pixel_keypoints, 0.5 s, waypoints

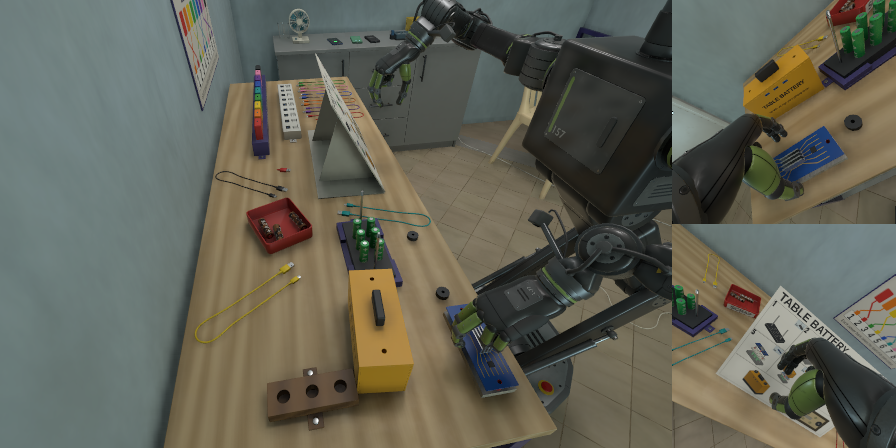R 141 -325 869, 1 76 65, -99 12 -12, 36, tips 15 21 124, 23 72 125, 7 72 125, -10 40 66, -21 39 59. L 249 183 556, 0 74 67, 98 -11 13, 74, tips 15 -3 125, 24 -91 125, 6 -91 125, -9 -40 66, -21 -39 60. Base. Camera 566, 0 -74 -67

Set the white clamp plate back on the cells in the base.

R557240500563314501541316499t500500500m500500500r500500500l500500500 L661621560t500500500i500500500m500500500r500500500l500500500 B500500500
